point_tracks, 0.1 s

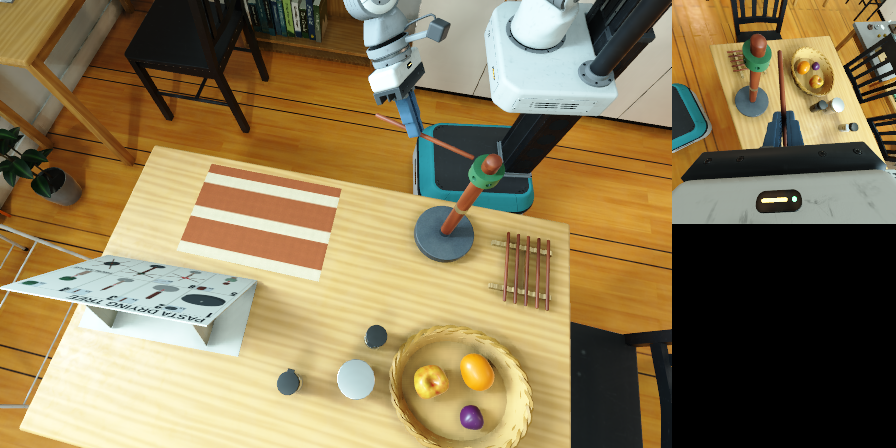R 140 -171 667, 39 78 49, -47 63 -62, 7. Base. Camera 1719, -2 -38 -93
0: (392.3, 60.1, 0.608)
1: (416.4, 123.5, 0.675)
2: (411.3, 130.5, 0.659)
base: (0.000, 0.000, 0.000)

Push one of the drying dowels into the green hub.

0: (391.5, 60.2, 0.618)
1: (414.7, 123.6, 0.682)
2: (410.9, 128.8, 0.670)
